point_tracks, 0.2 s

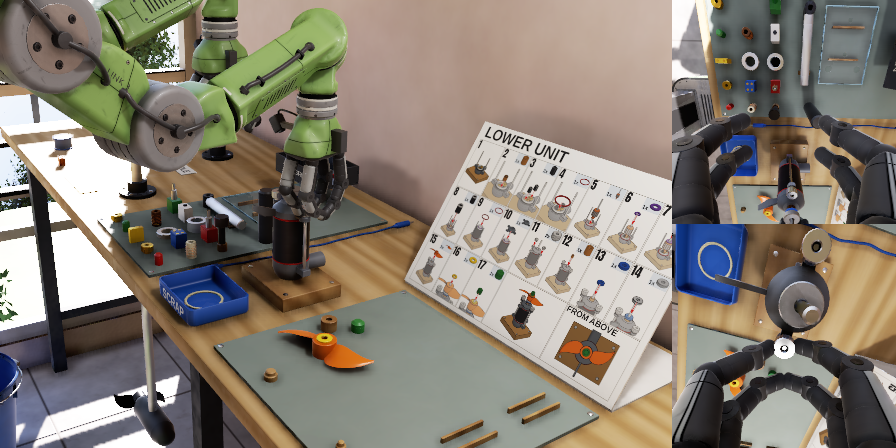R -33 -20 1114, -4 93 38, 63 -27 73, 14, tips 18 -14 145, 18 16 145, -18 4 141, -18 -5 141. L -198 -173 1277, -3 92 38, 84 -18 52, 65, tips 19 41 146, 18 -41 147, -18 -41 147, -18 41 147. Base. Camera 555, 4 -92 -38
0: (315.3, 133.4, 1.069)
1: (306.0, 212.8, 1.101)
2: (320.4, 207.1, 1.126)
3: (0.018, -0.014, 0.145)
4: (0.018, 0.016, 0.145)
5: (-0.018, 0.004, 0.141)
6: (-0.018, -0.005, 0.141)
10: (219.7, 54.3, 1.232)
11: (243.5, 121.1, 1.300)
12: (198.7, 126.6, 1.255)
13: (0.019, 0.041, 0.146)
14: (0.018, -0.041, 0.147)
15: (-0.018, -0.041, 0.147)
16: (-0.018, 0.041, 0.147)
base: (0.000, 0.000, 0.000)

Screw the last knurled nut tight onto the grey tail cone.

0: (313.9, 133.4, 1.066)
1: (306.6, 211.5, 1.105)
2: (317.2, 208.6, 1.117)
3: (0.018, 0.019, 0.125)
4: (0.018, -0.030, 0.113)
5: (-0.018, -0.028, 0.116)
6: (-0.018, 0.028, 0.117)
10: (219.5, 54.3, 1.232)
11: (243.3, 121.1, 1.300)
12: (198.6, 126.6, 1.255)
15: (-0.018, -0.042, 0.147)
